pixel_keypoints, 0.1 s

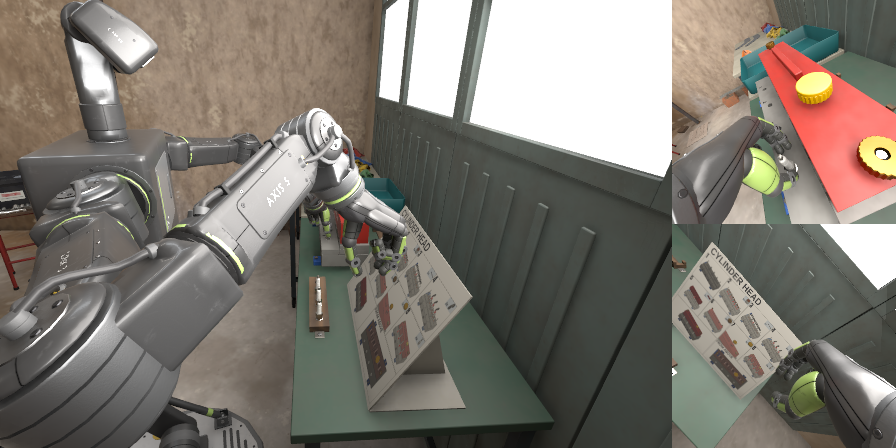R 53 66 521, -4 92 40, 94 -10 33, 25, tips 15 27 124, 24 67 126, 6 67 125, -10 40 66, -21 39 60. L -28 24 1135, 23 88 41, 8 40 -91, 31, tips 15 -23 124, 24 -70 125, 7 -69 126, -10 -40 66, -21 -39 60. Base. Camera 1403, 3 -91 -40

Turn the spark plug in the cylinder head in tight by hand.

R538451501517563499545557502t500500500i500500500m500501500r500500500l500500500 L479459509488511513488504504t499498500i500499500m500499500r500500499l501500500 B500500500
